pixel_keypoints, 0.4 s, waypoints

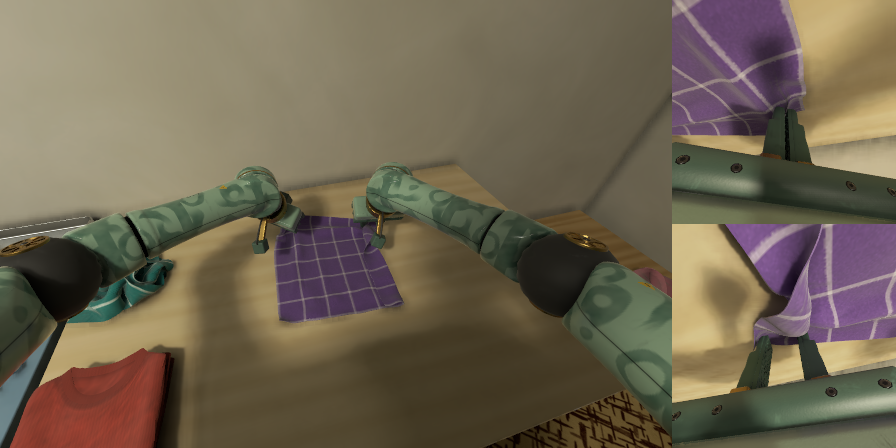R 88 -6 730, -6 30 95, -99 7 -8, 30. L -120 3 713, 10 29 95, -91 -35 21, 2. Base. Head 0 42. Camera 1281, 0 -74 -67

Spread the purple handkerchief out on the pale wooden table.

R544471503544495503525497503 L436476501448499500454502502 B500500500
